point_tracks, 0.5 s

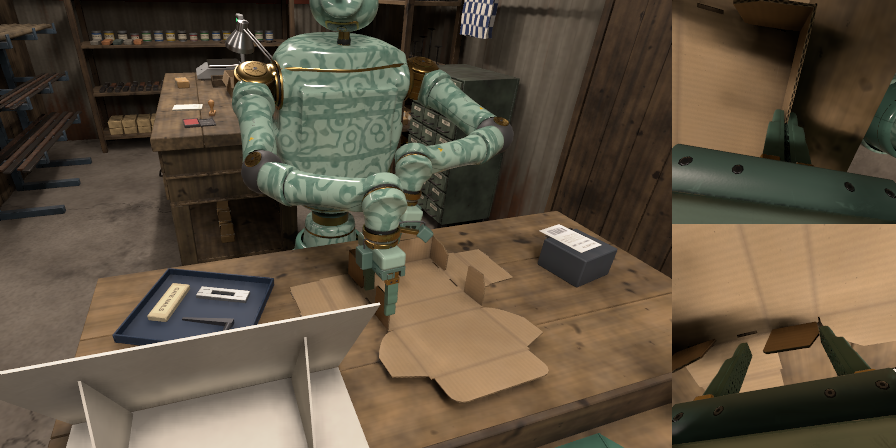R 86 143 833, 1 91 43, 35 39 -85, 81. L 129 56 997, -19 89 41, -35 -46 82, 2. Base. Camera 583, 2 -88 -48
0: (380.0, 241.2, 0.782)
1: (367.4, 281.8, 0.875)
2: (389.9, 309.2, 0.790)
10: (402.0, 200.3, 0.948)
11: (387.0, 244.0, 1.007)
12: (391.3, 248.7, 0.988)
base: (0.000, 0.000, 0.000)

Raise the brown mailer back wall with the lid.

0: (370.1, 219.1, 0.811)
1: (357.2, 257.5, 0.910)
2: (377.7, 284.0, 0.828)
10: (402.2, 200.6, 0.947)
11: (387.4, 244.6, 1.005)
12: (391.3, 248.8, 0.989)
